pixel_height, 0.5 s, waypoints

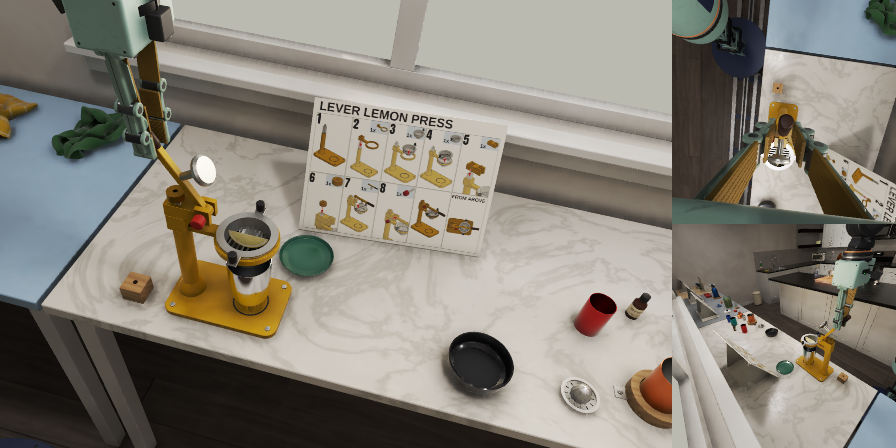R -248 500 665, 1 100 -1, 24 0 97, 32. Base. Camera 879, 6 71 70, 100 -8 0

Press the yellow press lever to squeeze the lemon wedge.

R150138373501500502500 B500500500
